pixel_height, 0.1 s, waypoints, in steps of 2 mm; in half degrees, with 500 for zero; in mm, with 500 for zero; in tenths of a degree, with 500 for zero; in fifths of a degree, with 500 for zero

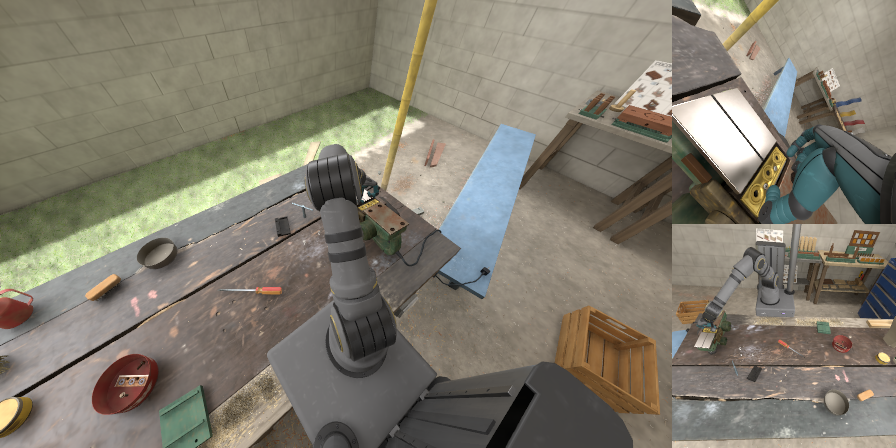R 123 603 590, 14 96 -23, 84 1 55, 28, tips 13 12 91, 13 67 92, 6 37 62. Base. Head -38 52. Camera 1559, 0 78 62, 100 0 0

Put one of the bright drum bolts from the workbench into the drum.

R360198488506509503484t501512500i501488500m500500500 B500499500 E500500
